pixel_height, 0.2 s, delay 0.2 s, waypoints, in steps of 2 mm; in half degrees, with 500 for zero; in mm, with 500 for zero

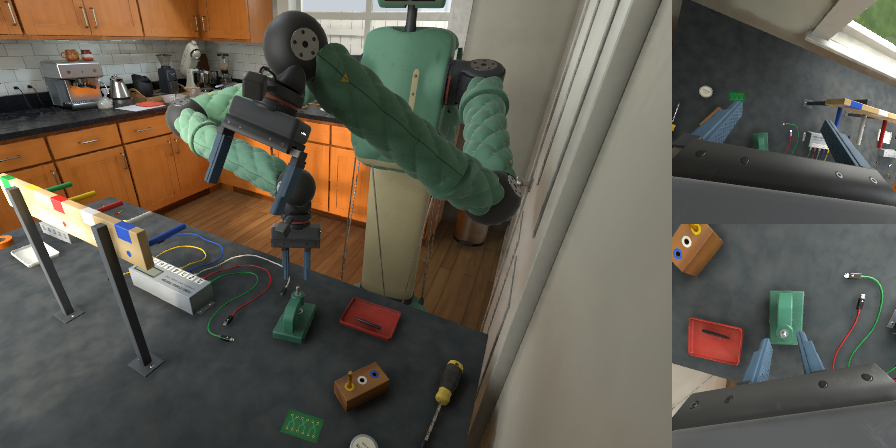R -79 502 660, 1 97 -24, -100 1 0, 36. L -127 202 461, -35 89 -30, -87 -19 46, 110. Camera 1439, 1 48 88, 100 -3 0

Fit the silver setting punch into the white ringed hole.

R296276465498498501500 L243187621500500500500
